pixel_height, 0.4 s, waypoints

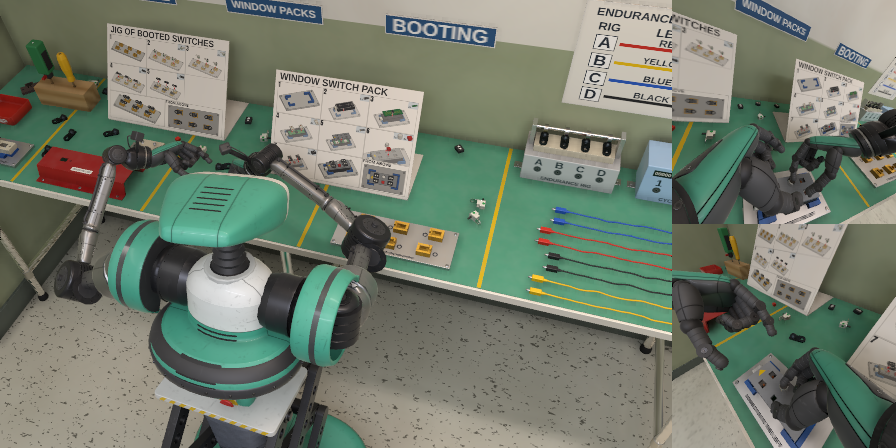R -369 1264 1248, -54 81 -23, -18 16 97, 13, tips 15 27 125, 15 67 125, 7 43 71, -10 41 63, -22 39 59. L -432 1196 1268, 78 56 -28, -34 0 -94, 41, tips 15 -8 124, 15 -85 126, 6 -43 74, -10 -40 66, -21 -39 60. Base. Camera 1338, -4 75 66, 100 6 0

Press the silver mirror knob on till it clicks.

R228194059499500500500t500500500i500500500m500500503r500500502l501500500 L200168142500500500499t500500500i499500500m500500500r500500500l500500500
